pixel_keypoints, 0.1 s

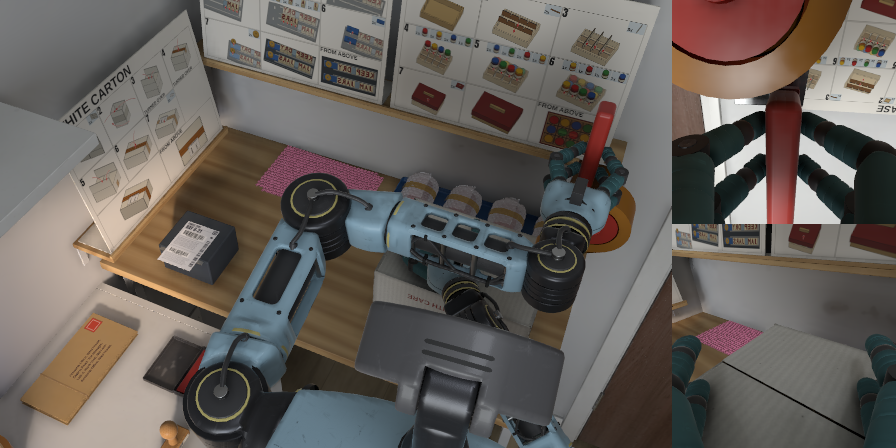R 179 24 1198, -13 -61 79, 99 -11 8, 112, tips 19 -66 131, 19 66 131, -19 66 131, -19 -67 131. L 353 -86 953, 43 -67 60, -90 -27 33, 15, tips 19 15 130, 19 -16 130, -19 -17 131, -19 14 130. Base. Camera 1993, -1 -68 -74

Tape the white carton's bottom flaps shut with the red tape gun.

R619589502564527502637515503t500501500m500500500r500497498 L769542511778451507793458513t500471483i500543467m500546464r500457468 B500500500
